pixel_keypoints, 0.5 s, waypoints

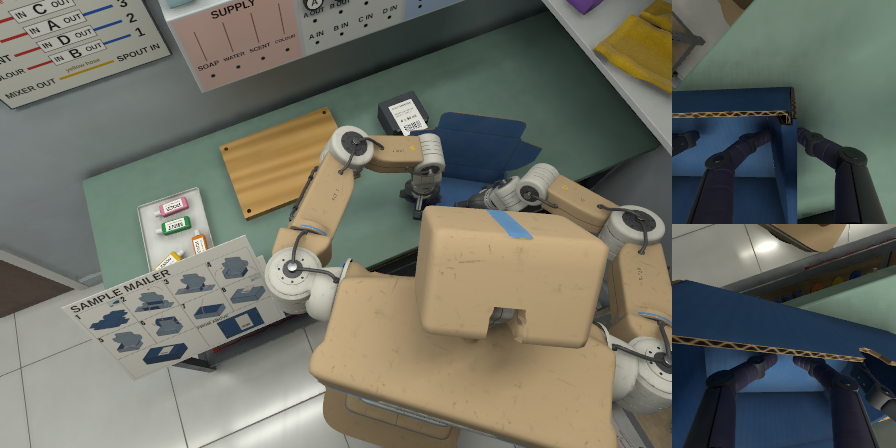R 375 -49 1245, -17 8 98, -98 2 -17, 17, tips 0 -16 145, 0 18 146. L 243 -67 1256, 13 25 96, -97 -15 17, 24, tips 0 19 144, 0 -21 145. Base. Camera 1173, -4 -37 -93

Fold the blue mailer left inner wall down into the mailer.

R650468508638476509620476506t500480505i500500500 L571440504576462498585463496t500491498i500521493 B500500500
